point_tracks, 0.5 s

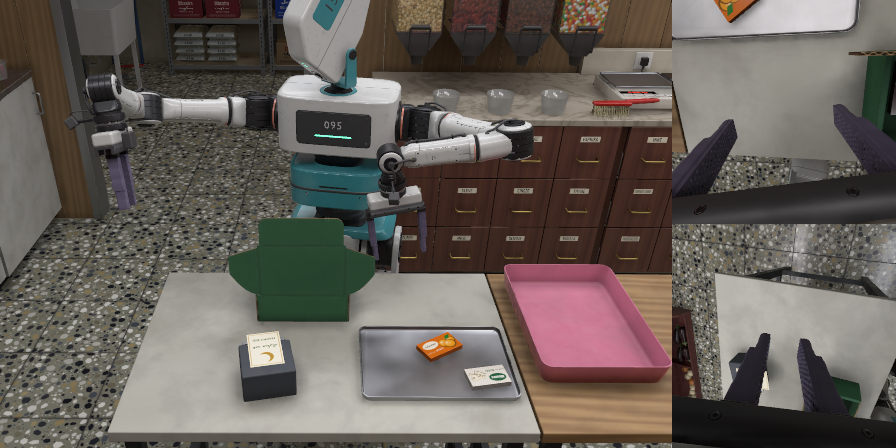R -479 -50 1492, 13 96 24, 4 -25 97, 32. L 163 67 1675, 14 86 49, -98 17 -3, 112. Base. Camera 1072, 1 -87 -50
0: (115.3, 149.6, 1.463)
1: (122.0, 203.8, 1.467)
2: (130.1, 198.9, 1.517)
10: (394.2, 208.4, 1.616)
11: (373.2, 253.6, 1.672)
12: (423.5, 244.6, 1.677)
base: (0.000, 0.000, 0.000)

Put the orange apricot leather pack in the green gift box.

0: (115.4, 149.8, 1.463)
1: (122.1, 204.1, 1.467)
2: (130.1, 199.1, 1.518)
10: (422.0, 238.9, 1.565)
11: (403.5, 291.4, 1.585)
12: (451.8, 277.0, 1.618)
